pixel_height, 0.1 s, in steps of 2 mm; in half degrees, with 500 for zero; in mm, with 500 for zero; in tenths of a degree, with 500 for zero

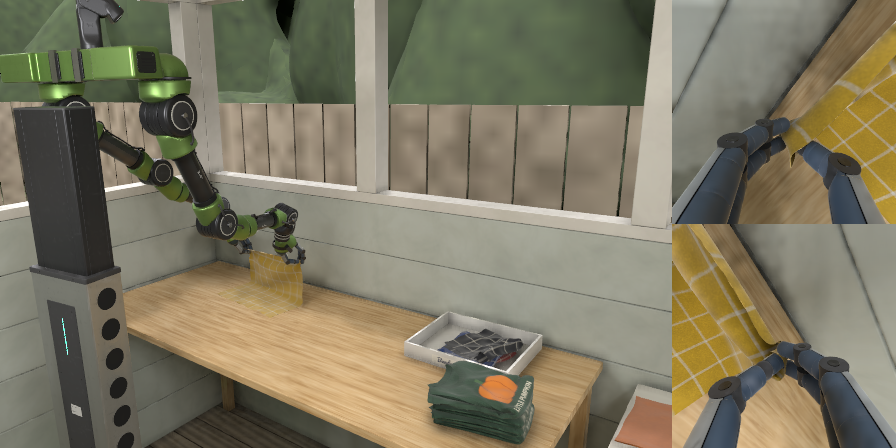R -162 678 2098, 41 74 53, 77 -59 24, 0, tips 0 -6 146, 12 2 147, -12 4 148. L -401 699 2329, 45 73 51, 2 57 -82, 0, tips 0 8 146, 12 -3 147, -12 -4 148. Base. Camera 1659, -1 25 97, 100 2 0

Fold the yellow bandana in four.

R298264483498501498500t500511495i500492496m500490495 L248250477505500496500t500489495i500507497m500509496 B500500500
